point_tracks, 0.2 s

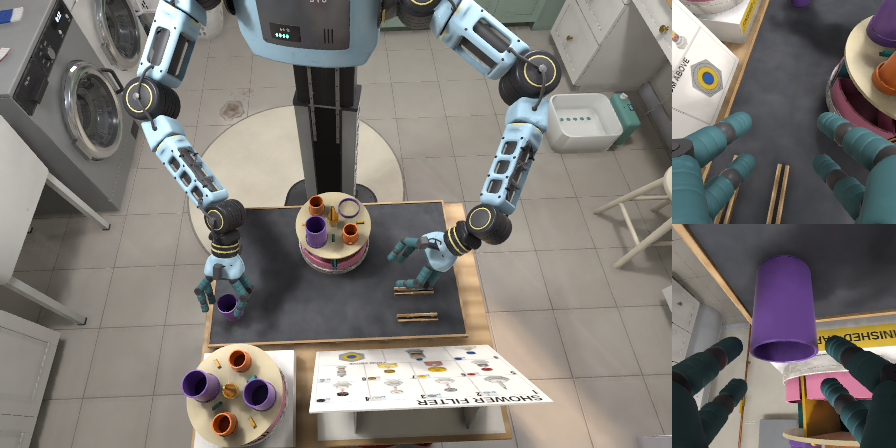R -261 191 959, -10 94 33, 99 13 -9, 60, tips 19 -38 131, 19 38 131, -19 37 131, -19 -38 131. L 150 106 926, -68 47 56, -22 -86 46, 47, tips 19 32 131, 19 -32 131, -19 -31 131, -19 31 131. Base. Camera 1034, -1 -47 -88
0: (224.1, 257.6, 0.920)
1: (207.3, 301.8, 0.963)
2: (240.1, 306.9, 0.956)
3: (0.019, -0.038, 0.131)
4: (0.019, 0.038, 0.131)
5: (-0.019, 0.037, 0.131)
6: (-0.019, -0.038, 0.131)
10: (445.2, 246.3, 0.859)
11: (396.9, 256.3, 0.941)
12: (405.5, 283.5, 0.910)
13: (0.019, 0.032, 0.131)
14: (0.019, -0.032, 0.131)
15: (-0.019, -0.031, 0.131)
16: (-0.019, 0.031, 0.131)
base: (0.000, 0.000, 0.000)

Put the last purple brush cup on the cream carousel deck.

0: (224.6, 258.5, 0.923)
1: (207.9, 302.5, 0.966)
2: (240.6, 307.6, 0.959)
5: (-0.019, 0.038, 0.131)
6: (-0.019, -0.039, 0.131)
10: (445.2, 246.1, 0.859)
11: (396.8, 256.2, 0.941)
12: (405.5, 283.3, 0.910)
14: (0.019, -0.032, 0.132)
